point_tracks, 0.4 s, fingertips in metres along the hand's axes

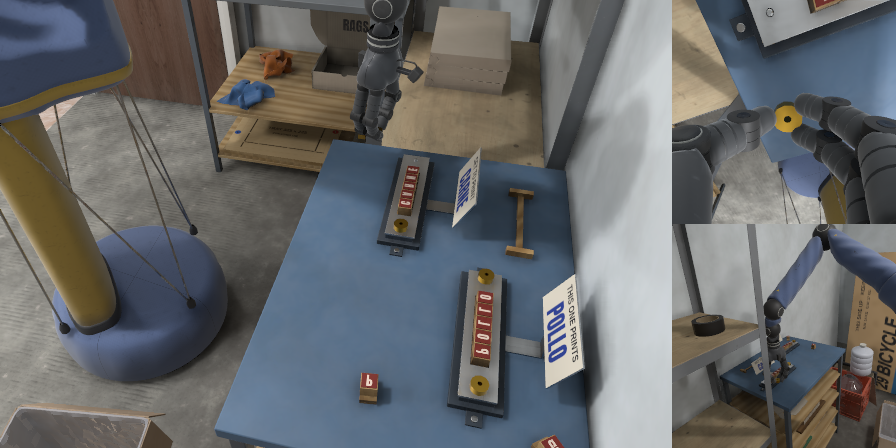R 87 -207 1164, 0 71 70, -59 56 -58, 14, tips 0 -18 175, 15 18 177, -15 18 177. Base. Camera 761, -1 -71 -70
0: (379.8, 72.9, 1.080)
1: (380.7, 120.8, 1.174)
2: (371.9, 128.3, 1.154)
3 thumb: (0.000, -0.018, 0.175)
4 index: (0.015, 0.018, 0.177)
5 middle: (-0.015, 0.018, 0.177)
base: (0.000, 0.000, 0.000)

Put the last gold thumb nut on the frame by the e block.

0: (395.0, 74.8, 1.066)
1: (390.1, 124.9, 1.155)
2: (391.7, 130.3, 1.140)
3 thumb: (0.000, 0.007, 0.163)
4 index: (0.015, -0.002, 0.169)
5 middle: (-0.015, -0.003, 0.169)
base: (0.000, 0.000, -0.001)
